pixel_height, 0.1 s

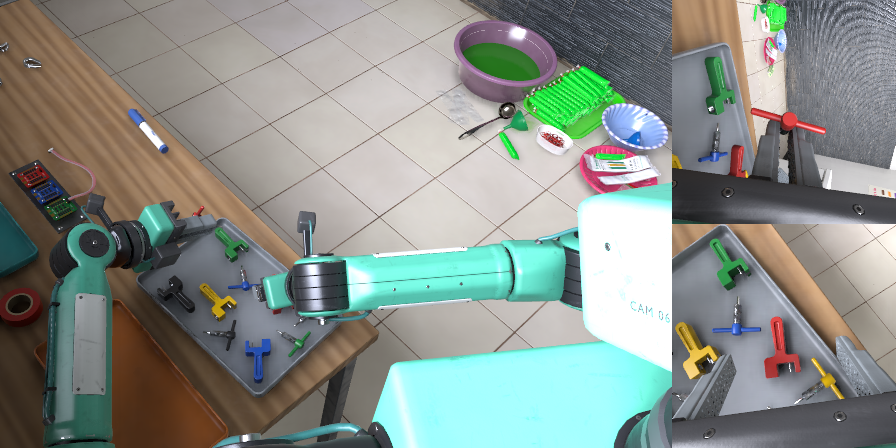R 11 895 600, -19 82 55, 94 0 34, 93. L -127 836 663, 69 38 61, 42 -90 8, 9. Camera 964, 8 77 63, 100 -10 0

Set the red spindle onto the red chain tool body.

L209223139533523514491
